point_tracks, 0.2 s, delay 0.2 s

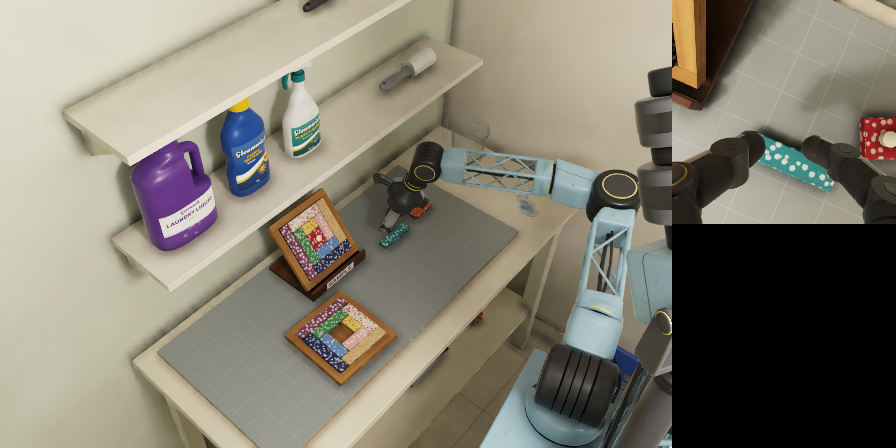R 150 -12 1980, -32 53 78, 37 -69 62, 29, tips 0 -28 176, 30 125 157, 0 25 178, -30 124 157. Base. Camera 1494, -3 -70 -71
0: (402.7, 195.5, 1.886)
1: (383.6, 224.6, 1.964)
2: (389.0, 213.0, 1.995)
3: (0.000, -0.028, 0.176)
4: (0.030, 0.125, 0.157)
5: (0.000, 0.025, 0.178)
6: (-0.030, 0.124, 0.157)
base: (0.000, 0.000, 0.000)

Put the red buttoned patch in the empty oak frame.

0: (412.7, 173.6, 1.969)
1: (393.4, 202.1, 2.047)
2: (397.4, 190.9, 2.078)
4: (0.030, 0.124, 0.157)
6: (-0.030, 0.125, 0.157)
